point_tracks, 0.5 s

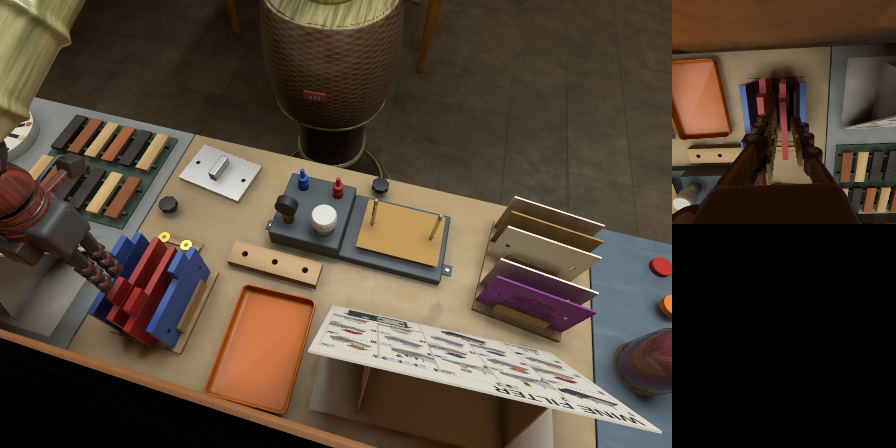R -360 74 617, -1 51 86, -96 -24 13, 19. Base. Camera 785, 2 -50 -87
0: (50.5, 233.3, 0.513)
1: (109.0, 275.1, 0.614)
2: (86.2, 268.6, 0.619)
base: (0.000, 0.000, 0.000)

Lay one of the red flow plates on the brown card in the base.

0: (55.3, 236.9, 0.522)
1: (112.1, 277.7, 0.622)
2: (89.5, 271.3, 0.627)
